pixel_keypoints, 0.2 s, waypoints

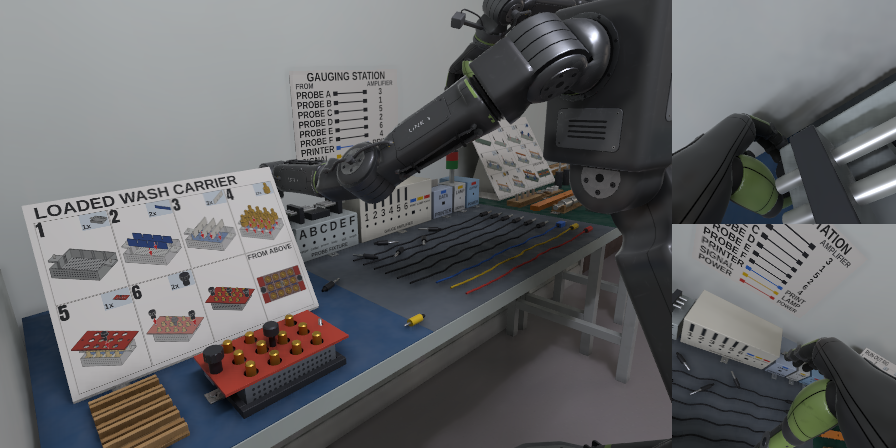R 308 -295 1030, 6 96 28, -39 -24 89, 96, tips 15 -12 123, 21 106 124, 4 106 125, -13 107 122, -28 104 102. L -189 54 1120, 6 96 29, 68 17 -72, 28, tips 16 -28 123, 23 -71 125, 6 -71 124, -10 -40 65, -22 -39 59. Base. Camera 394, -6 -96 -29

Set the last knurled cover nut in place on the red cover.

R626239500641317500610319500 L423464500434533498422526503t499507502i500498501m500498502r500500501l500500501 B500500500
